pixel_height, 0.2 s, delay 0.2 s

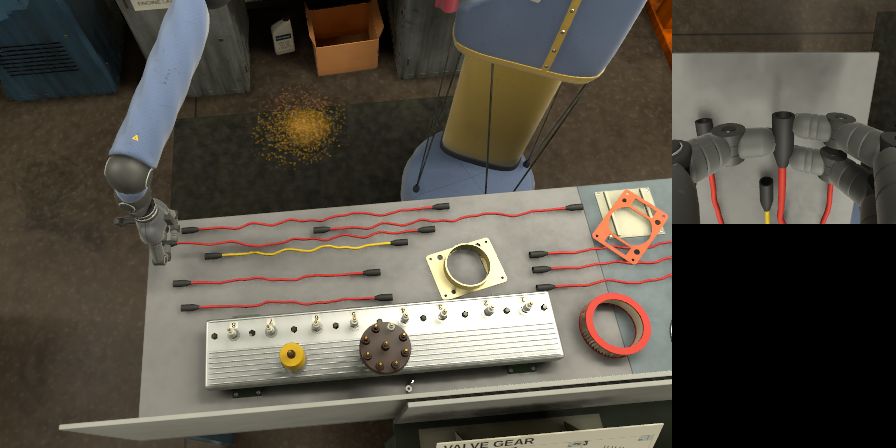R -474 1301 533, 0 100 -6, -2 6 100, 9, tips 0 -17 157, 15 15 159, -15 14 159. Base. Camera 1350, -3 91 41, 100 3 0

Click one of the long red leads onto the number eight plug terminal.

R178242088468533490491t500521487i500481490m500482490 B500500501
